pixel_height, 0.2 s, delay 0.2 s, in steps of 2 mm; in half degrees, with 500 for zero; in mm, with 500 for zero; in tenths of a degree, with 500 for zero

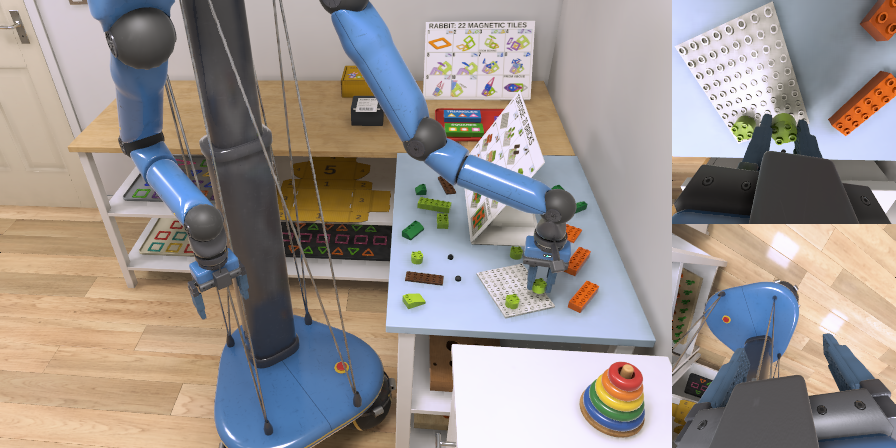R -299 893 907, 0 100 0, -83 0 -55, 94. L 434 939 975, 0 100 0, 96 0 -28, 30. Base. Camera 1756, -3 60 80, 100 5 0

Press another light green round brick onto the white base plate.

R222301432 L537289399500499500470 B500500500
